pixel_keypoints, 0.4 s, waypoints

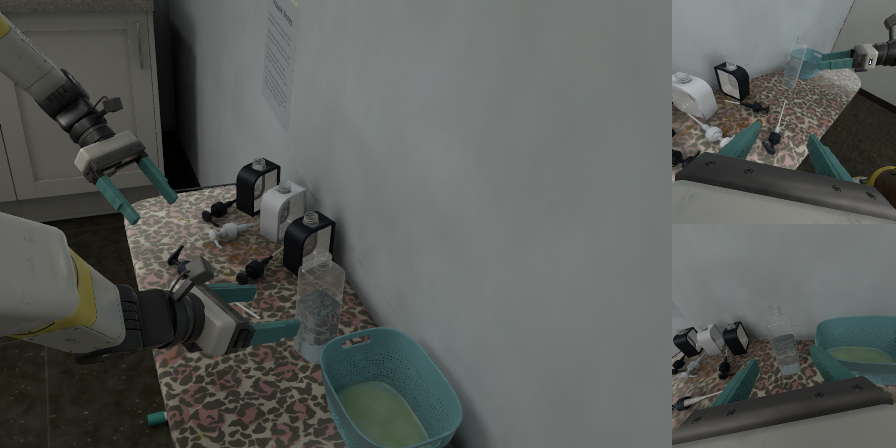R -97 124 876, 61 5 79, 70 44 -56, 86. L -332 -32 1097, 64 77 -3, -53 42 -73, 80. Camera 1467, 9 -83 -55

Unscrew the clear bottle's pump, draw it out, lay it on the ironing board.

done
